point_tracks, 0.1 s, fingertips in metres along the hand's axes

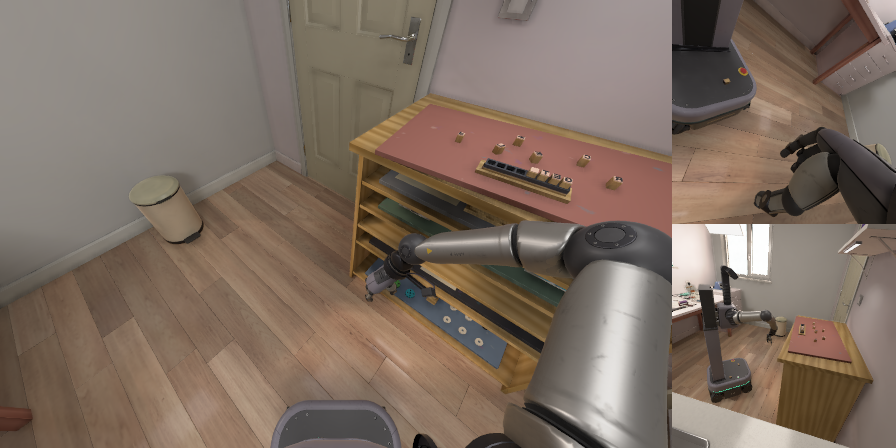R 127 200 657, 23 60 77, -95 31 5, 33, tips 12 8 105, 13 71 105, 6 37 62, -8 33 55. Base. Head 0 48. Camera 1216, 0 -67 -74
0: (376.2, 276.5, 0.565)
1: (389.4, 291.8, 0.656)
2: (371.3, 297.4, 0.658)
3 thumb: (0.012, 0.008, 0.105)
4 index: (0.013, 0.071, 0.105)
5 middle: (0.006, 0.037, 0.062)
6 ring: (-0.008, 0.033, 0.055)
base: (0.000, 0.000, 0.000)
head: (0.000, 0.837)

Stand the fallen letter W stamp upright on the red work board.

0: (372.4, 297.4, 0.574)
1: (378.5, 304.1, 0.679)
2: (363.8, 315.1, 0.667)
